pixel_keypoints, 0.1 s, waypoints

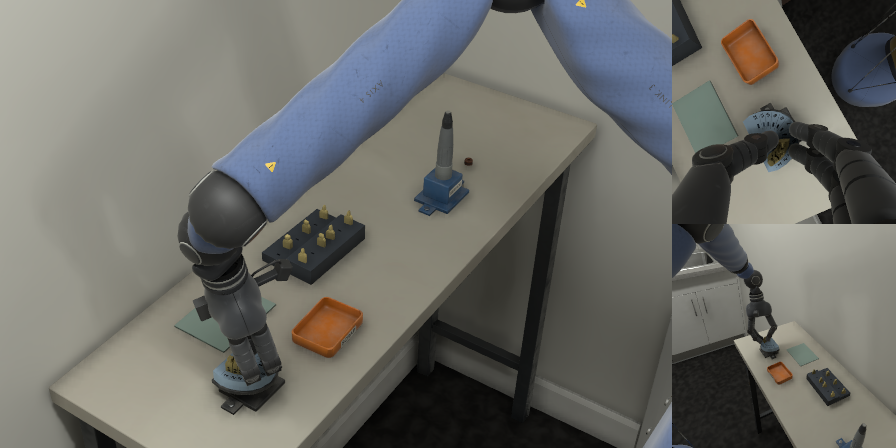R -115 182 1458, 14 65 75, 39 66 -64, 13, tips 0 -18 177, 15 16 178, -15 17 178. Base. Camera 1126, 0 -79 -62

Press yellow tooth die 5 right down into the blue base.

R399613498413675499422704497t500501500i500501500m500499500 B500500500
